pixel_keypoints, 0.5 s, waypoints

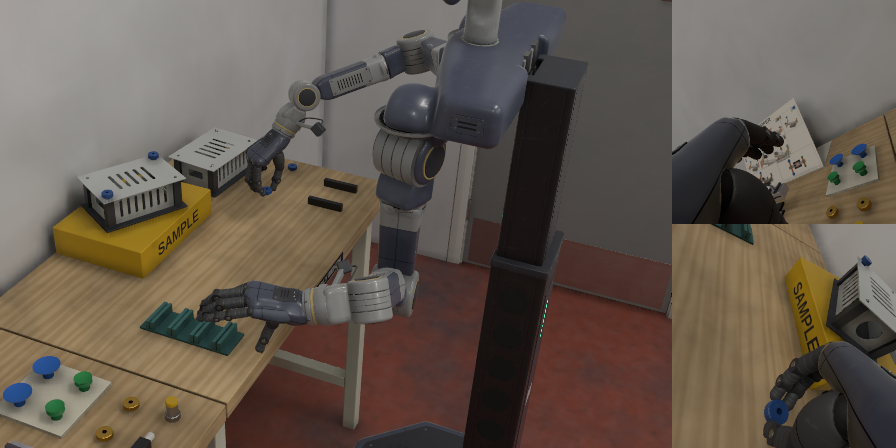R -165 -86 2114, -4 84 54, -81 29 -51, 17, tips 16 29 124, 24 62 125, 7 61 125, -10 41 58, -21 40 53. L -168 169 1464, -67 60 43, 74 59 32, 96, tips 15 12 123, 21 -106 124, 4 -106 125, -13 -107 122, -28 -104 102. Base. Camera 2009, 4 -84 -54

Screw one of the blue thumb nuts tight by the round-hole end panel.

R442329539446393536438396540t501512497i499495498m500494497r499501499l500501498 L444589500
